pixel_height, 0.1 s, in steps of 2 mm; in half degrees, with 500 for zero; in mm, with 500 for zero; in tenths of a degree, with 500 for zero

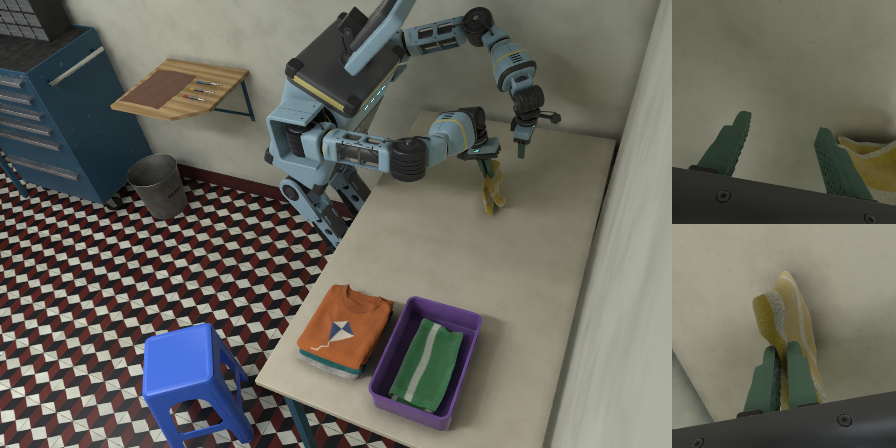R 329 1212 1372, 29 94 -15, -84 33 44, 8. L 461 1200 1470, 7 99 13, -47 15 -87, 60. Base. Camera 2118, -10 70 70, 99 13 0

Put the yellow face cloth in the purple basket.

R488171457500500500496
